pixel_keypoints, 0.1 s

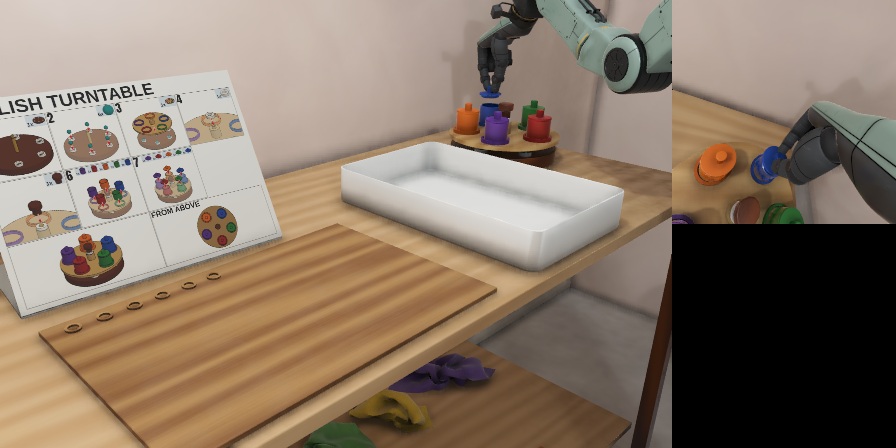R 371 -334 1545, 1 93 37, -34 -34 87, 2, tips 21 41 149, 22 72 150, 8 53 80, -13 50 71. Base. Camera 1245, -1 -92 -38

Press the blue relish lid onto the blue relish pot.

R660213506657291508653290504t500505499i501495498m500500500r500500500 B500500500
